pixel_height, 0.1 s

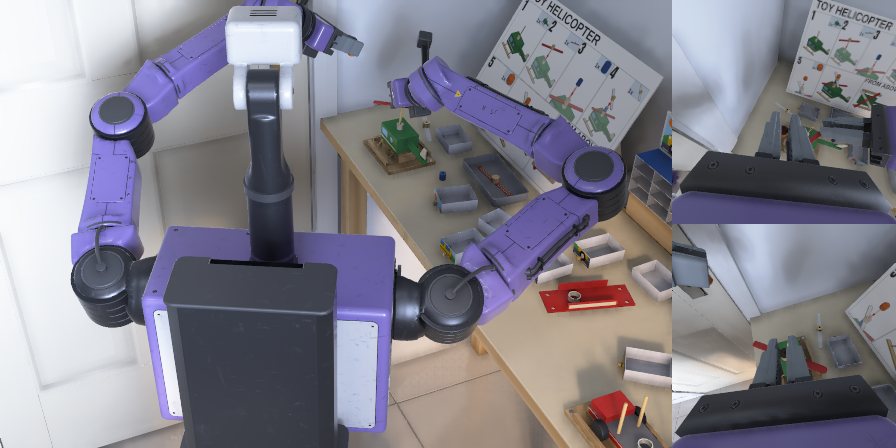R 124 928 1601, -20 58 79, 97 0 24, 13. L 27 852 1661, 71 54 45, 54 0 -84, 14. Base. Camera 1074, 0 61 79, 100 0 0

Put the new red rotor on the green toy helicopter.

R401091143500494501487 L351044222500500500486 B500500500
